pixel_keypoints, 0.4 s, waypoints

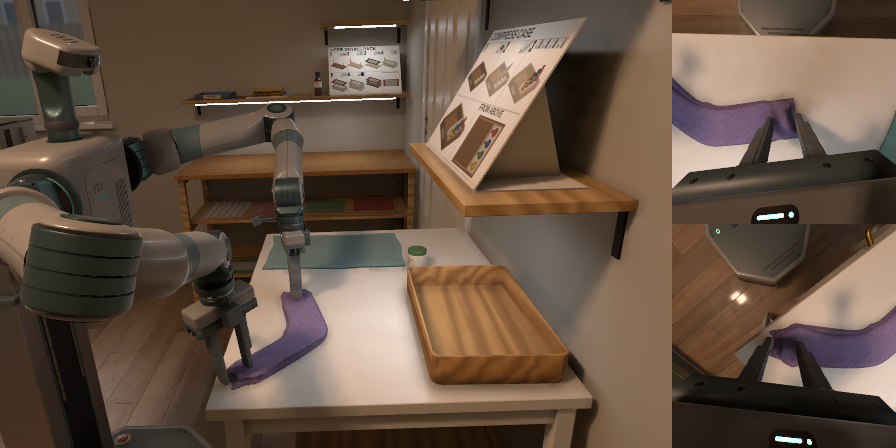R -196 283 936, 11 91 41, 69 -36 63, 46. L -103 174 1236, 6 97 22, -21 -20 96, 40. Base. Camera 594, -3 -94 -33

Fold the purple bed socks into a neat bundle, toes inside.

R385645497381736493410709495 L454512499456574499459585499 B500499500
